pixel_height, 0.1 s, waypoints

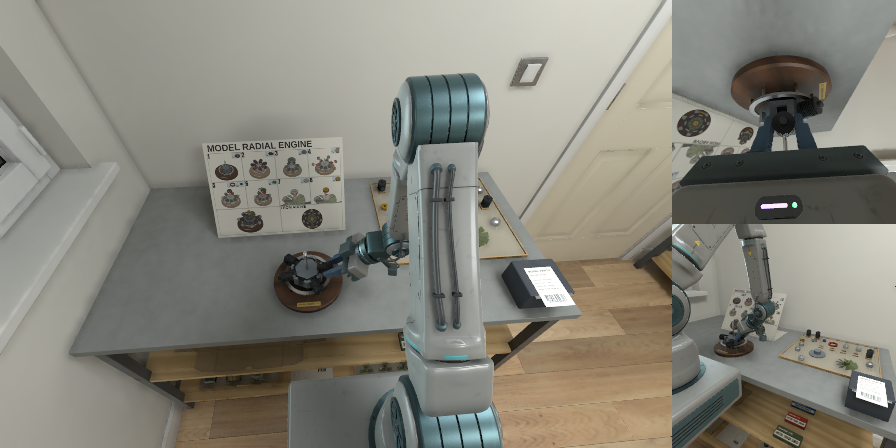R -16 679 453, -71 70 10, -15 -1 -99, 28. Base. Head -5 48. Camera 768, 0 74 67, 100 0 0

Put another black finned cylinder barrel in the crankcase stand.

R329268083500499499472 B500500500 E503501
